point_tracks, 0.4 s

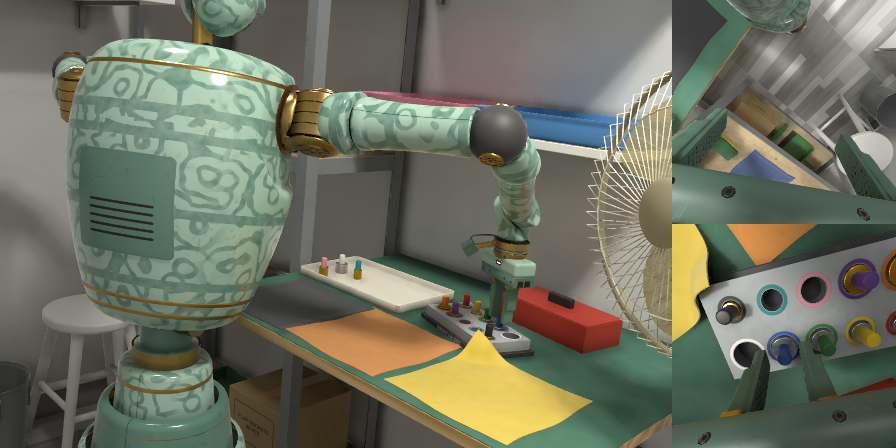R 323 177 1401, -10 97 24, -36 -25 90, 31. L -345 -113 1648, -8 97 22, -94 -15 30, 110. Base. Camera 519, 8 -97 -22
0: (508.9, 254.5, 1.373)
1: (507.0, 317.9, 1.378)
2: (492.2, 308.3, 1.424)
10: (187.3, 122.1, 1.622)
11: (160.9, 170.7, 1.668)
12: (210.5, 177.9, 1.629)
base: (0.000, 0.000, 0.000)

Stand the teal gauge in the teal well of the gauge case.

0: (509.9, 245.6, 1.368)
1: (508.0, 309.2, 1.374)
2: (493.1, 299.9, 1.419)
10: (187.2, 122.1, 1.622)
11: (160.9, 170.7, 1.668)
12: (210.4, 177.9, 1.629)
